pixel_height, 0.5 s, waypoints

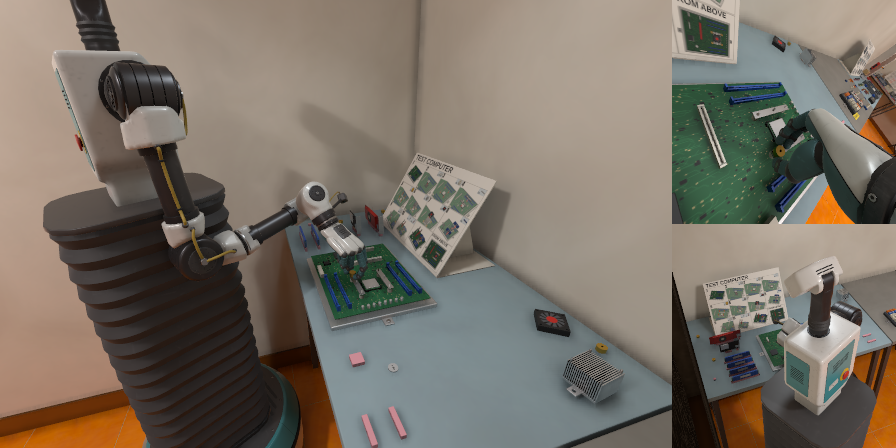R 18 455 705, 2 100 -2, 77 -3 -64, 20, tips 15 30 124, 24 64 125, 7 65 125, -10 41 57, -22 41 52. Base. Camera 510, -2 41 91, 100 6 0

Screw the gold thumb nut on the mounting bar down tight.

R351271056500379499501t501499500i500502500m500501500r500499508l501498507 B500500500
